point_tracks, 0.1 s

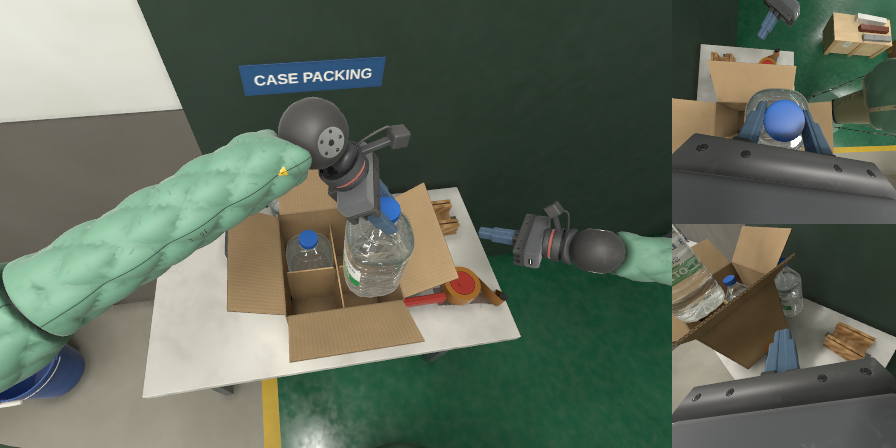R 345 21 799, -77 -15 62, 52 -72 47, 0. L 88 -17 579, 56 46 69, -4 85 -53, 46. Camera 1014, 3 -53 -85
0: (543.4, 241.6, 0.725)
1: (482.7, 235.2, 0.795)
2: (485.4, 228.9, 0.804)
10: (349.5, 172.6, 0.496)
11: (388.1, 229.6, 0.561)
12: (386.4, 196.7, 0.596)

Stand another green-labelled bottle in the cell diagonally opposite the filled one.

0: (543.4, 241.5, 0.725)
1: (482.7, 235.2, 0.795)
2: (485.4, 228.9, 0.804)
10: (348.4, 170.5, 0.491)
11: (387.7, 225.4, 0.559)
12: (386.2, 197.2, 0.589)
